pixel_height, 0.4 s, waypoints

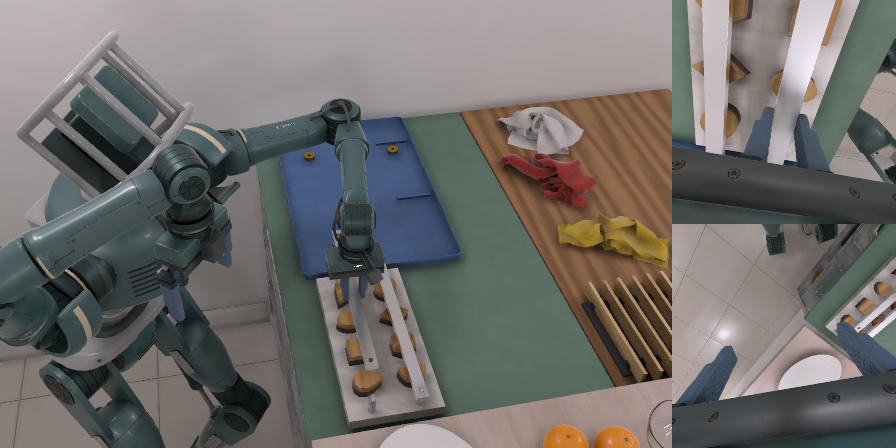R -195 796 728, 0 100 0, 47 0 88, 110. L 41 1130 1010, -1 100 1, -98 -1 -19, 24. Base. Camera 1239, 0 68 73, 100 0 0

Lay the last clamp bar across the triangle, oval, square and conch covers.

R200283443 L354315104499500500489 B500500500
